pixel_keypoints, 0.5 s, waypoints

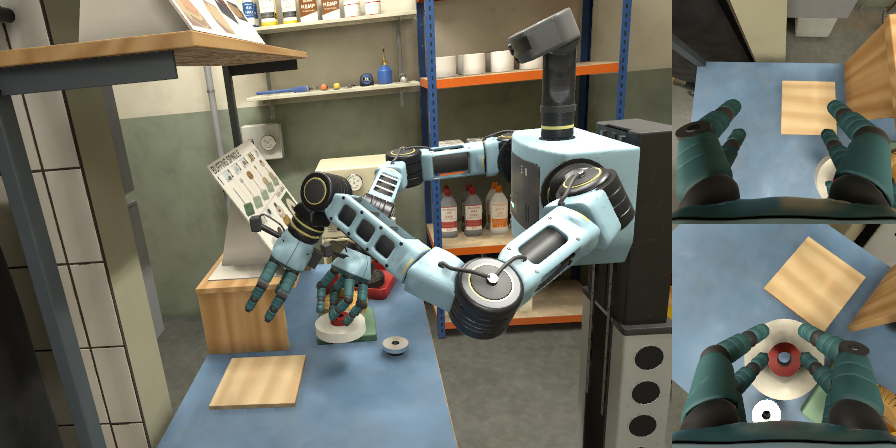R -4 181 1047, -38 92 -5, -57 -19 80, 29, tips 19 -23 131, 19 23 131, -19 26 132, -19 -25 132. L -125 129 919, -49 82 29, 5 -30 95, 90, tips 19 53 131, 19 -53 131, -19 -53 131, -19 53 132. Base. Camera 611, -9 -95 -29

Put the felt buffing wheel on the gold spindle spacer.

R516457533499539536488528542t500500500i500500500m500489497r500510497 L462525501435586503424627497t500500500i500500500m500500500r500500500
